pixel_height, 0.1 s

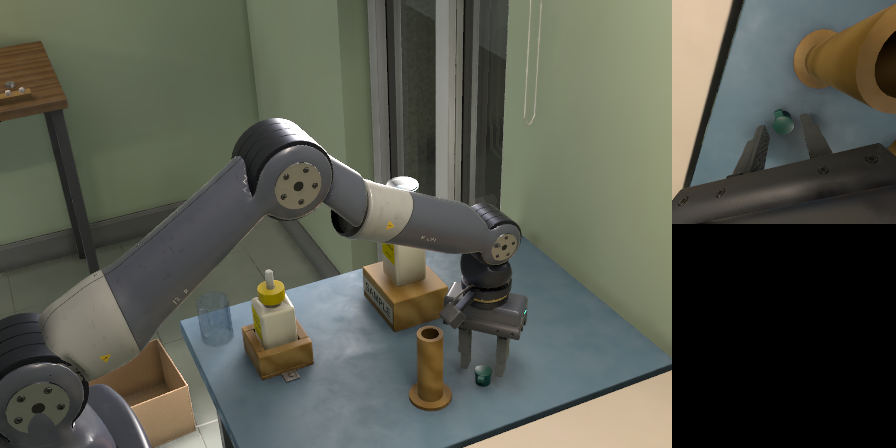R 169 865 1032, 0 100 0, -91 0 41, 41. Base. Camera 902, -3 51 86, 100 6 0

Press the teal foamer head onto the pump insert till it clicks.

R482369023500500500500
